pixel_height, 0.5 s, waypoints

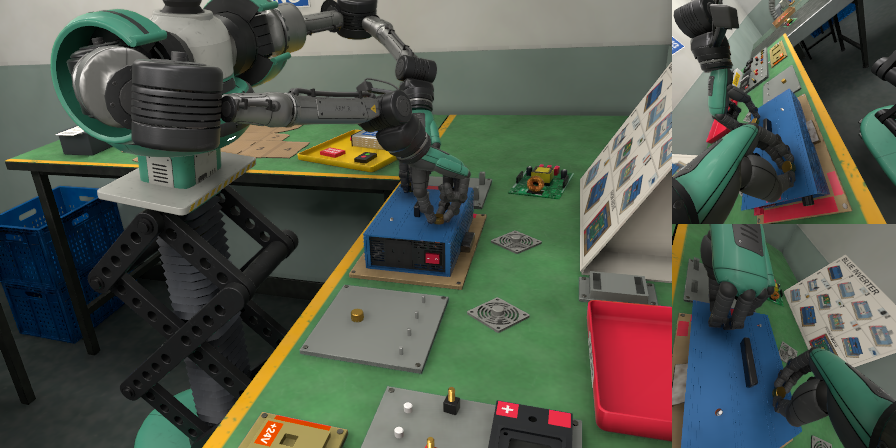R 139 401 908, 0 100 -1, 89 1 46, 9, tips 15 34 124, 24 58 124, 6 58 126, -10 40 63, -21 39 57. L 112 403 1067, 1 100 1, 13 -1 99, 9, tips 16 -35 123, 25 -59 125, 6 -58 125, -10 -40 62, -21 -40 56. Base. Camera 492, -3 41 91, 100 8 0

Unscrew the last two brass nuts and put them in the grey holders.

R438212092501411500491t503523491i498489496m499485493r500500495l501501496 L409183089499411500491t502479491i497512495m499512494r500499495l500500497 B500500500
